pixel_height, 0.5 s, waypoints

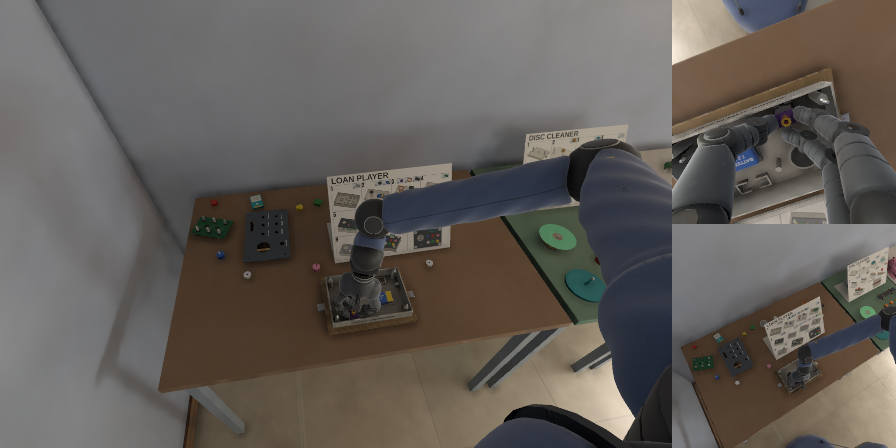R 53 877 457, -7 100 -2, -97 -6 25, 11, tips 0 -19 176, 15 20 178, -15 9 175. Base. Camera 923, 0 74 67, 100 0 0

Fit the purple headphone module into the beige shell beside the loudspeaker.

R354309045500500500515t500493501i500506500m500513502 B500500500
